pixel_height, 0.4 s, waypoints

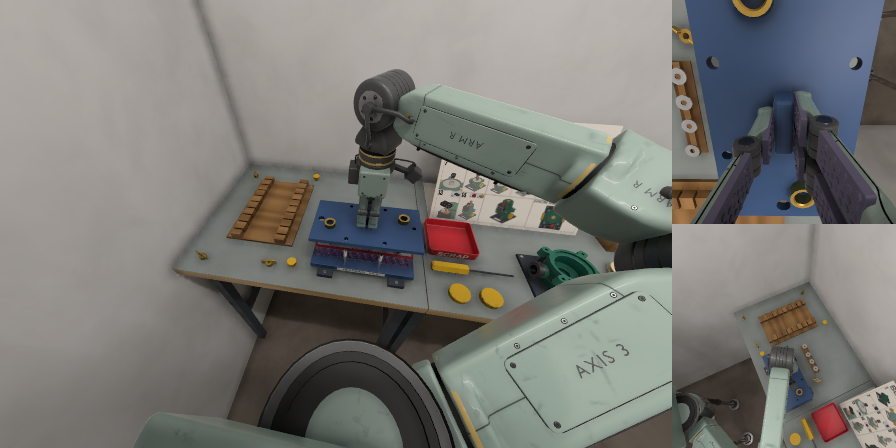R 72 366 355, 0 100 0, -16 0 -99, 14. Base. Camera 519, 0 74 67, 100 0 0

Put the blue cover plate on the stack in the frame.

R366222133500500500486 B500500500
